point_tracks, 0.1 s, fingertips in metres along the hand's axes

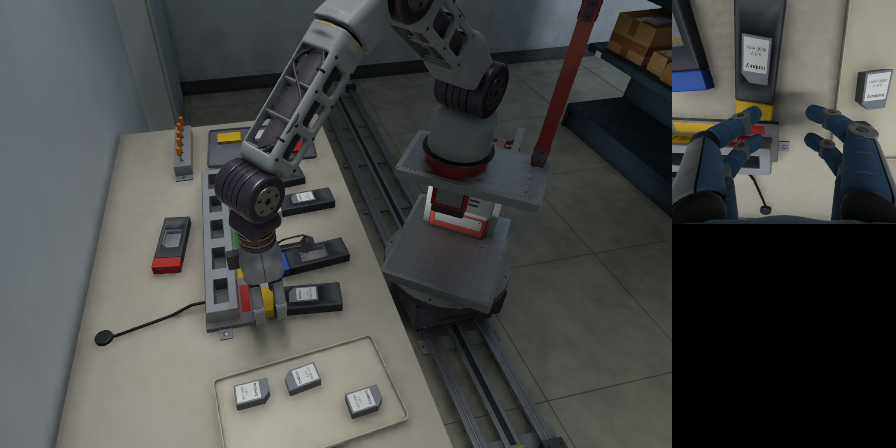R -124 137 853, 0 74 67, 29 64 -71, 48, tips 19 -32 147, 18 32 147, -18 32 147, -18 -33 147. Base. Camera 744, 0 -75 -66
0: (258.6, 252.9, 0.773)
1: (262.3, 285.6, 0.877)
2: (269.4, 314.6, 0.829)
3 thumb: (0.019, -0.032, 0.147)
4 index: (0.018, 0.032, 0.147)
5 middle: (-0.018, 0.032, 0.147)
6 ring: (-0.018, -0.033, 0.147)
base: (0.000, 0.000, 0.000)

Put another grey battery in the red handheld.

0: (247.2, 282.4, 0.725)
1: (252.4, 313.6, 0.830)
2: (259.3, 346.1, 0.781)
4 index: (0.018, 0.032, 0.146)
